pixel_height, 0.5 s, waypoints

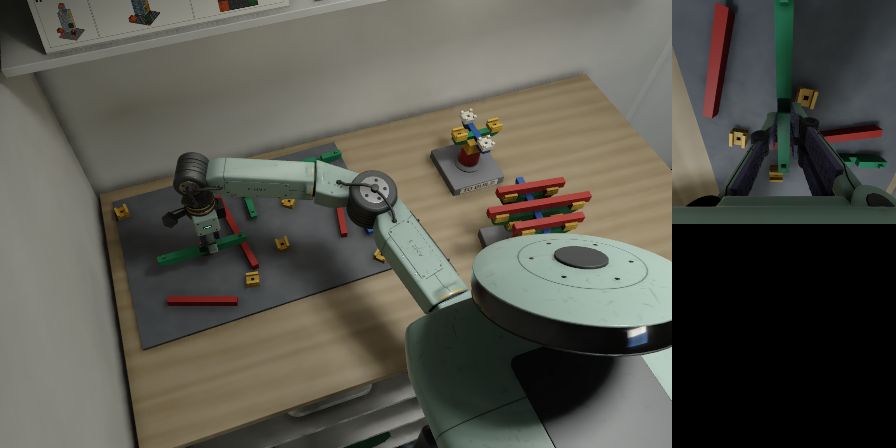R -276 1161 772, 0 100 0, -35 -1 93, 15. Base. Camera 1250, 1 81 58, 100 -1 0

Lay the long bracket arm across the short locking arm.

R286199148499500499485 B500500500
